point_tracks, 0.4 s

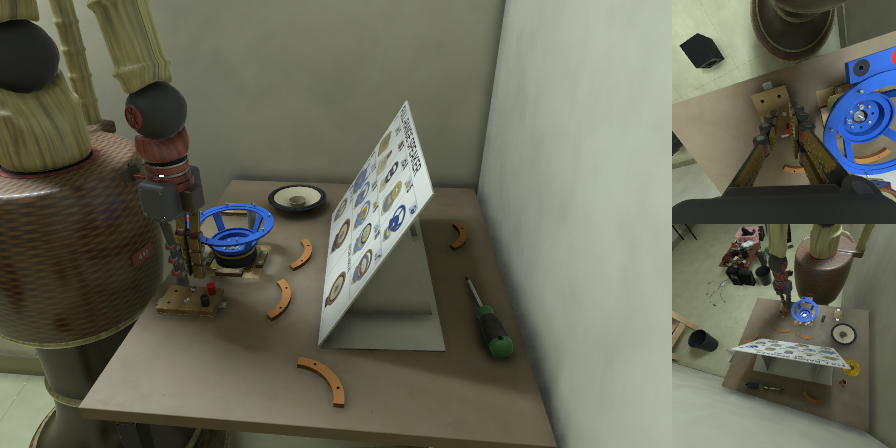R -252 79 842, 0 87 50, 35 -47 81, 17. Camera 539, -1 -87 -49
0: (174.3, 207.4, 0.782)
1: (179.4, 276.0, 0.827)
2: (192.4, 264.1, 0.857)

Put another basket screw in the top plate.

0: (174.0, 207.5, 0.784)
1: (179.2, 276.1, 0.828)
2: (192.2, 264.3, 0.858)
